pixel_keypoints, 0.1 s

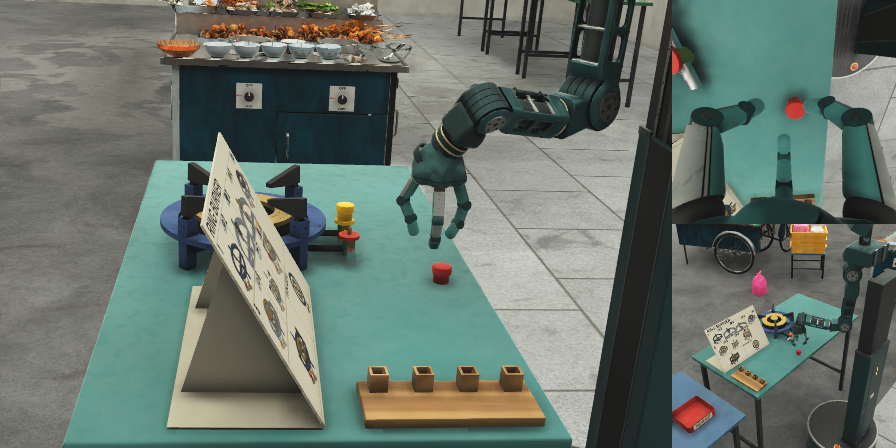R 167 15 1547, -5 94 35, 84 23 -48, 54, tips 0 -35 152, 31 18 153, -30 18 153. Base. Camera 614, 5 -94 -34

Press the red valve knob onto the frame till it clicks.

R610432496582525495625540495t500500501i500500500m500500500 B500500500
